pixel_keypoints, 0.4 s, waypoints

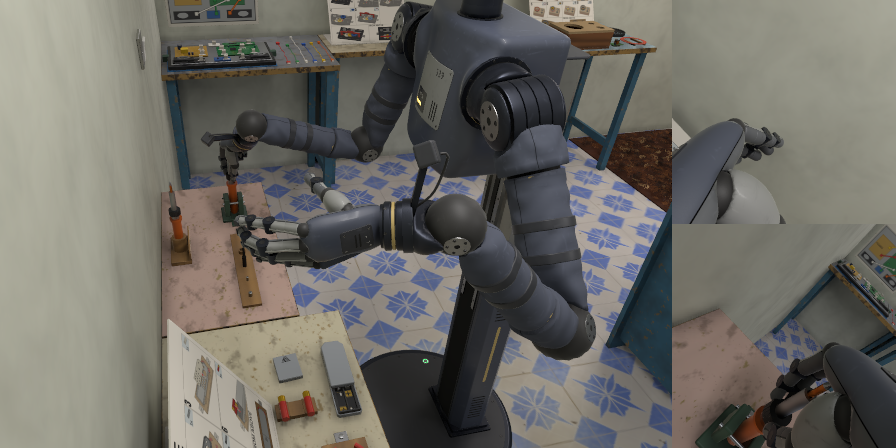R -282 -136 1453, -9 78 62, -50 -58 65, 19, tips 16 29 125, 23 64 125, 6 64 124, -10 43 56, -22 42 51. L -72 -28 692, -73 -37 58, 68 -53 51, 96, tips 15 12 123, 21 -106 124, 4 -106 125, -13 -107 122, -28 -104 102. Base. Camera 873, 3 -82 -58

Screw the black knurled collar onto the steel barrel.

R393365498396427502394419497t501510498i499495498m500495499r500500500l501500500 L512519501 B500500500
